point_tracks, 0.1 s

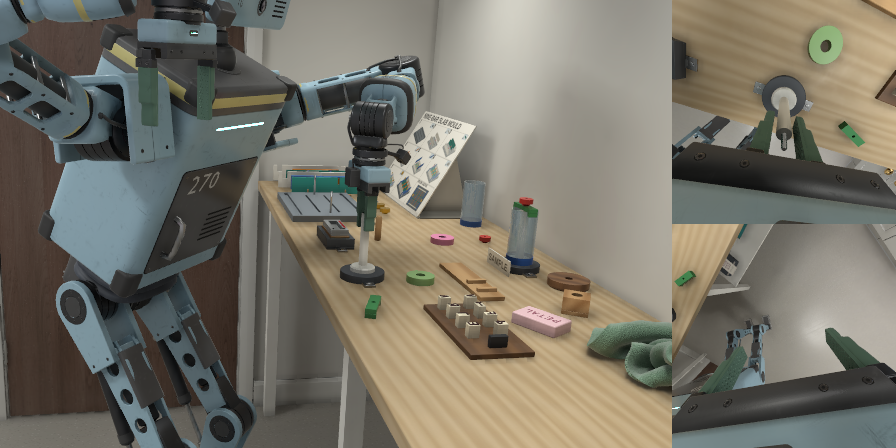R -213 -149 969, -5 97 24, -42 20 -89, 110. L 60 -2 1447, -5 97 24, 34 24 -91, 27. Base. Camera 461, 5 -97 -24
0: (177.7, 21.0, 0.941)
1: (205.5, 110.0, 1.027)
2: (146.5, 115.8, 0.912)
10: (368.3, 163.4, 1.418)
11: (368.9, 224.9, 1.426)
12: (360.2, 219.2, 1.469)
base: (0.000, 0.000, 0.000)

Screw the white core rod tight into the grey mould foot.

0: (177.9, 21.0, 0.941)
1: (205.6, 110.0, 1.027)
2: (146.7, 115.9, 0.912)
10: (368.2, 163.5, 1.418)
11: (373.3, 224.5, 1.432)
12: (355.8, 219.8, 1.462)
